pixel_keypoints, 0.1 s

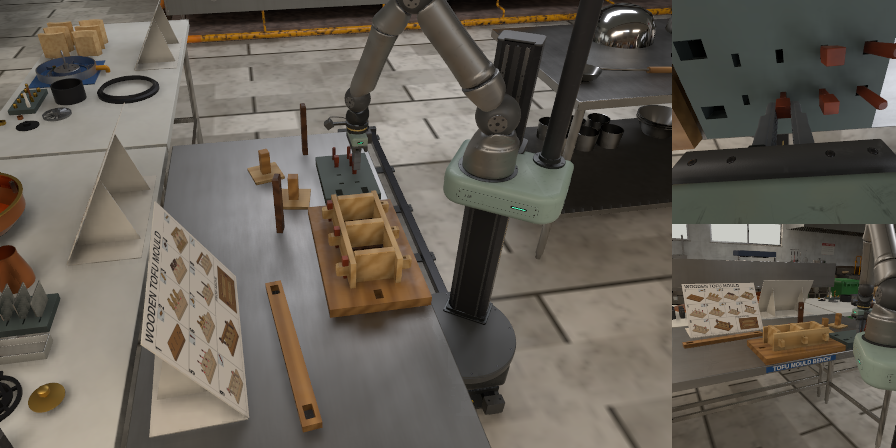R 64 -190 1735, 0 80 61, -16 -60 79, 15. Base. Camera 969, -1 -79 -61

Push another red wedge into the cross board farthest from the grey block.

R520354496520408499518402493 B500500500
